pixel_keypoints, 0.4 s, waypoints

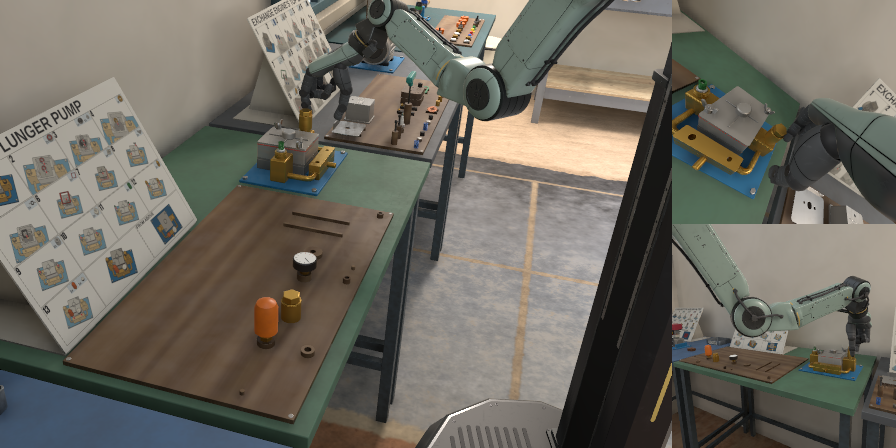R -25 -261 1617, -6 87 48, -96 -19 22, 30, tips 20 25 148, 18 96 150, 8 53 89, -13 49 79. Base. Camera 1458, 6 -88 -48

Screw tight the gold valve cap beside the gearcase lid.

R490259482496339483478335482t500500500i502490499m500500500r500500500 B500500500
